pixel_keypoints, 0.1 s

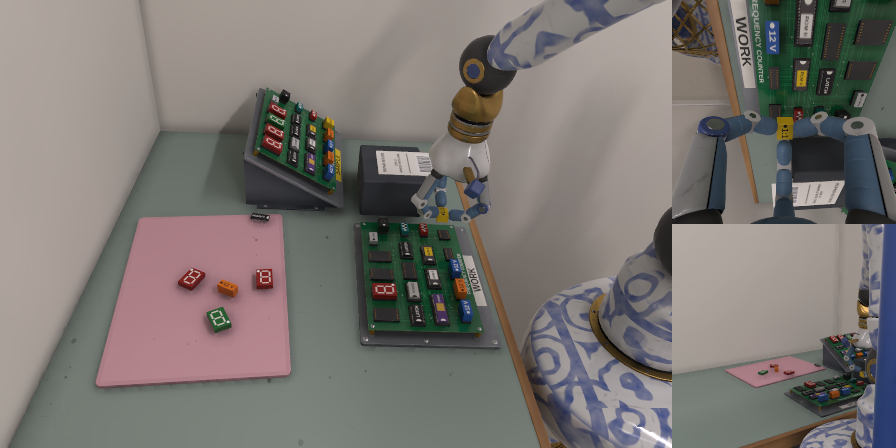R 171 -16 871, -11 76 64, -87 -38 30, 22, tips 0 -17 133, 15 11 131, -18 11 133. Base. Camera 594, 6 -77 -63

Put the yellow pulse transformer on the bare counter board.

R629399510618497512602487506t500503498i498497499m500500500 B500500500
